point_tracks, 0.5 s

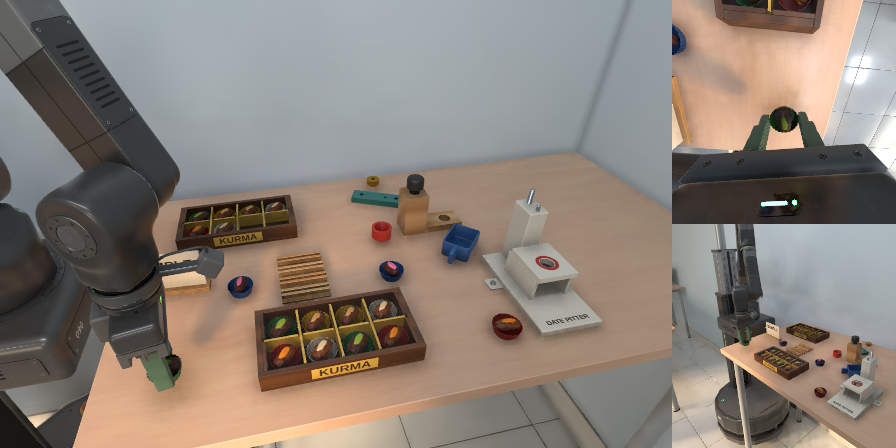R -216 174 510, 2 81 58, 37 54 -76, 41. Base. Camera 1286, -2 -81 -58
0: (132.2, 294.1, 0.440)
1: (160.8, 344.1, 0.533)
2: (163.0, 382.9, 0.487)
base: (0.000, 0.000, 0.000)

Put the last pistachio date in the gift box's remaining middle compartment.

0: (158.3, 202.3, 0.480)
1: (177.6, 265.2, 0.571)
2: (188.5, 290.7, 0.529)
